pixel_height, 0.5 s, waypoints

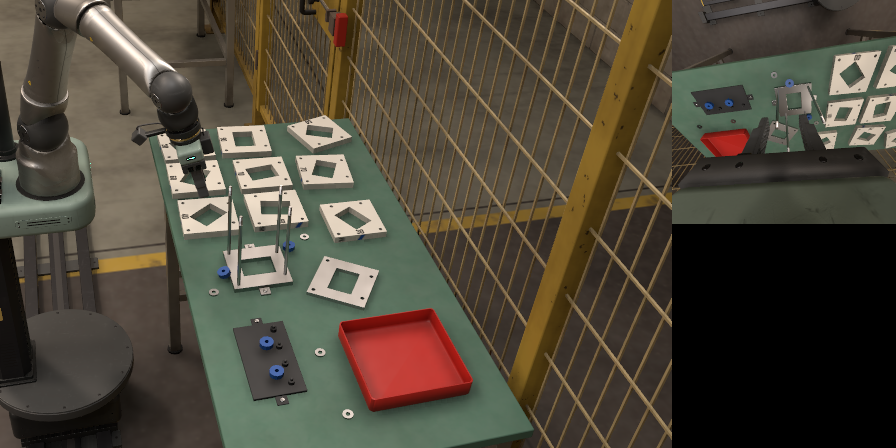R -181 1000 1395, 24 97 6, -25 0 97, 42. Base. Camera 1281, 6 61 79, 100 -10 0

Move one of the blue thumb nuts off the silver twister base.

R223195254501502490500
